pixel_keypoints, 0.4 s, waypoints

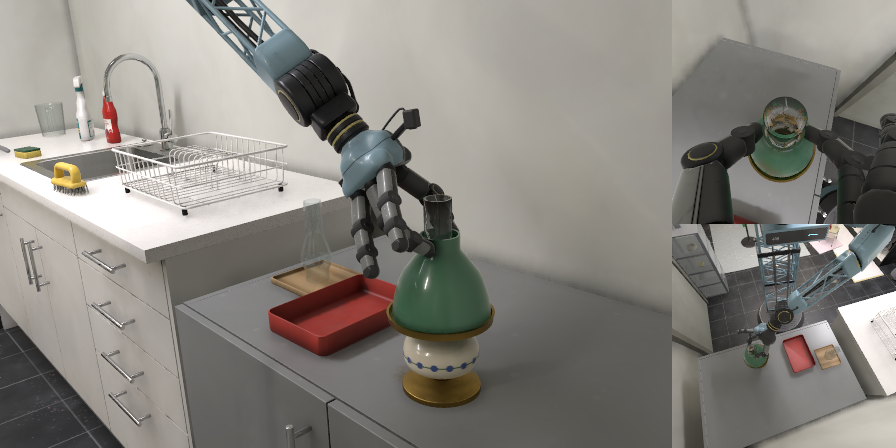R 136 15 911, 62 76 -18, -56 27 -78, 51, tips 0 -39 176, 30 122 159, 0 35 178, -30 122 159. Camera 529, -6 -95 -29

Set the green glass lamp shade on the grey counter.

R541412498604499492587516504t500509498i500488510m500484496r500488510
